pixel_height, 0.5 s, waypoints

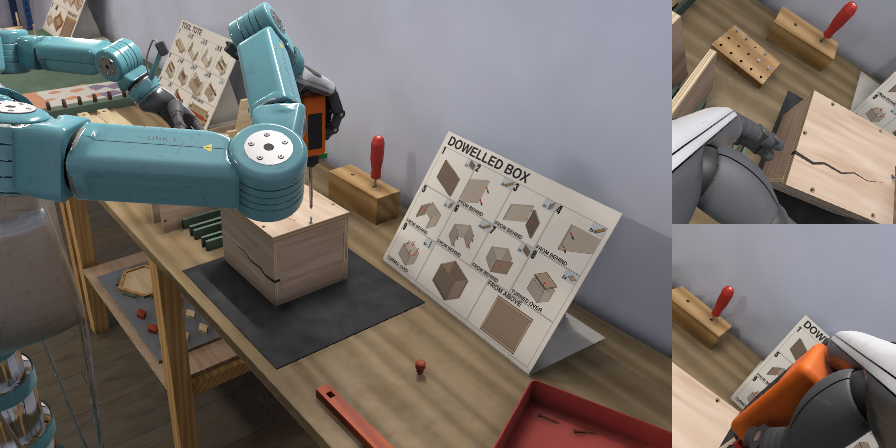R -37 409 1080, -1 100 9, 82 -4 58, 34, tips 23 22 124, 20 72 125, 4 70 124. L -263 485 1213, 54 44 -72, -35 -66 -66, 96, tips 15 12 123, 21 -106 124, 4 -106 125. Base. Camera 739, 1 48 88, 100 -1 0

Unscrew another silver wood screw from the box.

R310141314500500501485t497536487i500475492m501490497 L197143254500500500499t500500501i500500500m500499500
